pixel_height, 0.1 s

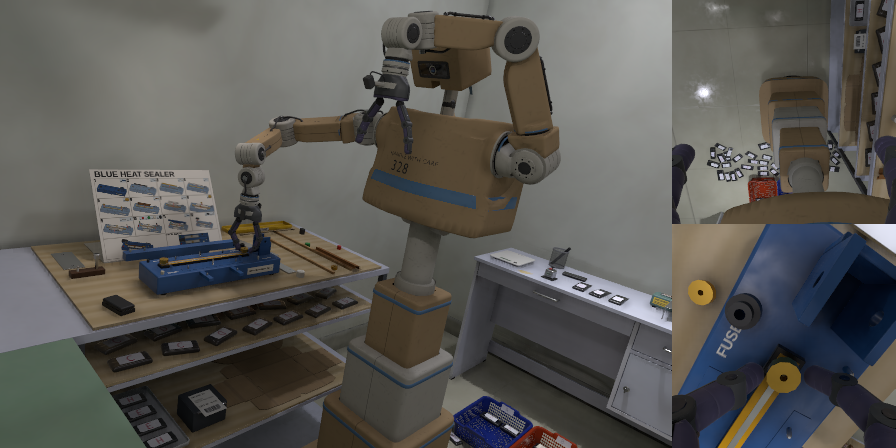R -226 503 1449, 0 100 0, 96 0 -29, 28, tips 0 -23 145, 0 22 146. L 120 76 1079, 0 100 0, -69 0 73, 126, tips 0 75 146, 0 -74 147. Base. Camera 600, 4 25 97, 99 -15 0

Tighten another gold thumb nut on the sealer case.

R244247097499468501502t500499501i500501501 L382141524500500500500 B500500500
